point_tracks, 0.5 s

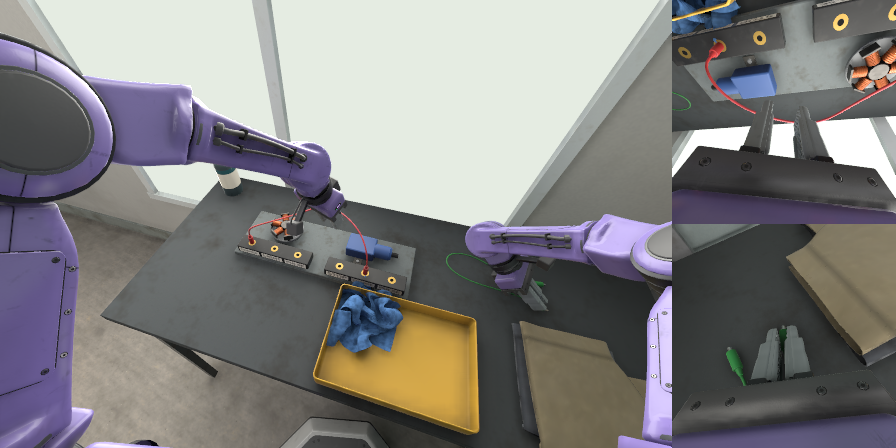R 485 187 671, 66 74 14, -58 62 -53, 10. L -11 -13 657, 21 41 89, -78 -47 40, 28. Base. Camera 1371, 0 -65 -76
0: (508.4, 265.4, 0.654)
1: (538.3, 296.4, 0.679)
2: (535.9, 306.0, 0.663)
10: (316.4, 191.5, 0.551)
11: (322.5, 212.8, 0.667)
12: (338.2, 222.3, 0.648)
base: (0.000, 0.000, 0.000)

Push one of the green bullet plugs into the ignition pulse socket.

0: (512.5, 236.5, 0.586)
1: (525.4, 275.1, 0.637)
2: (523.1, 281.3, 0.626)
10: (316.5, 191.3, 0.551)
11: (322.5, 212.7, 0.667)
12: (338.3, 222.2, 0.648)
